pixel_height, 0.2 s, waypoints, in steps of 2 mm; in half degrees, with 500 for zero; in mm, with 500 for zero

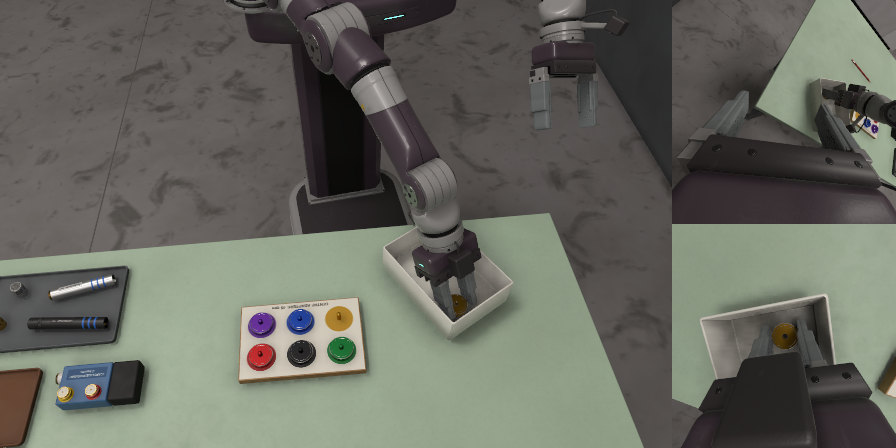R 165 796 436, 25 89 -38, -83 -1 -55, 37. L 350 621 673, 5 69 -72, -88 -32 -36, 94. Camera 1669, -4 79 61, 100 5 0

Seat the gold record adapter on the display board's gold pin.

R458298443500500500488 L565120524500500500500
